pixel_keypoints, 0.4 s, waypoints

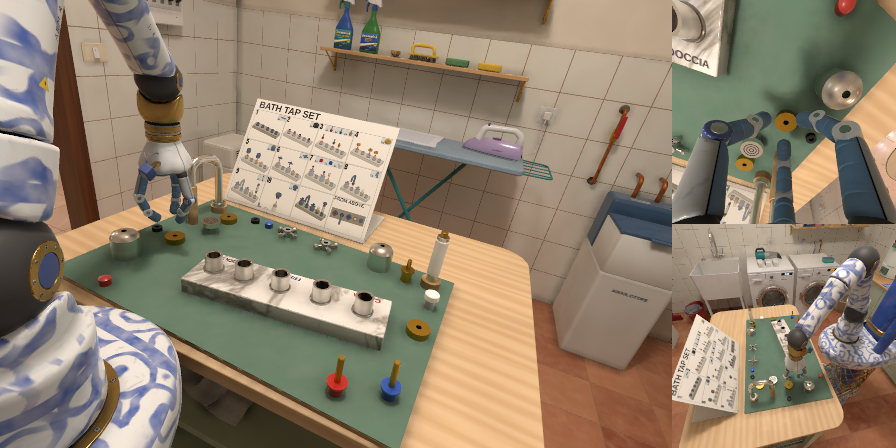R -331 -22 741, -12 89 43, -90 -28 34, 34, tips 0 -25 147, 21 12 147, -22 13 147. Base. Camera 440, 13 -89 -44

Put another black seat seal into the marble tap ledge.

R315390599329475595310465592t500500500i500500500m500500500
